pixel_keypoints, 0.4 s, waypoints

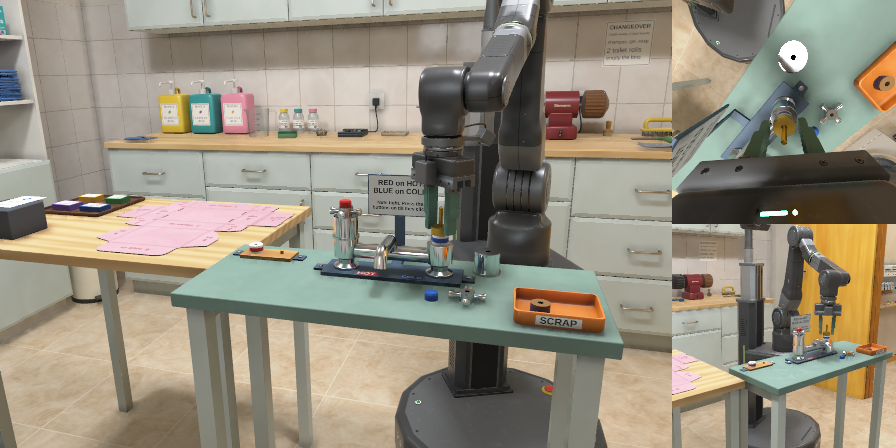R 180 1 923, 3 96 28, 48 23 -85, 40. Camera 1175, -3 -96 -27

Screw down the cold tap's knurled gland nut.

R605397500596497490611504511
